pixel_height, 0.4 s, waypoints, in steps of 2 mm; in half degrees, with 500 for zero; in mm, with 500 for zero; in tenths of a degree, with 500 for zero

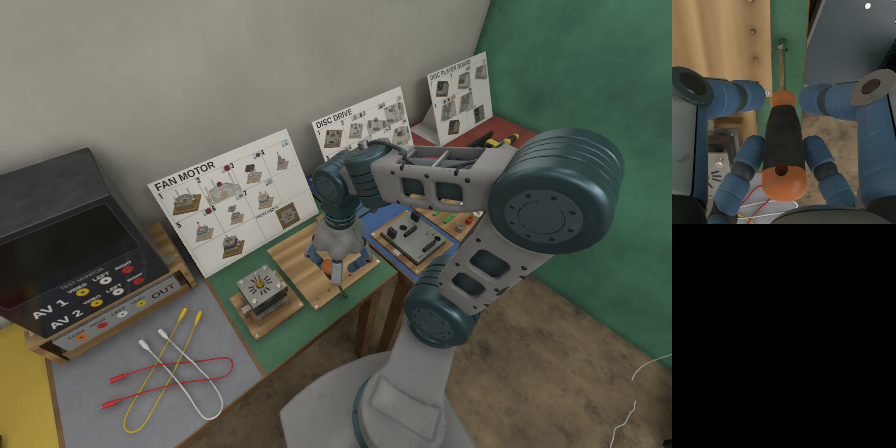R 7 575 382, 0 100 0, -9 0 -100, 47, tips 0 -33 156, 29 0 156, 0 34 156, -33 0 156. Base. Camera 1561, 0 75 66, 100 0 0

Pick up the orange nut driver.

R346258495500500500485t500500500i500500500m500495499r504500499 B500500500
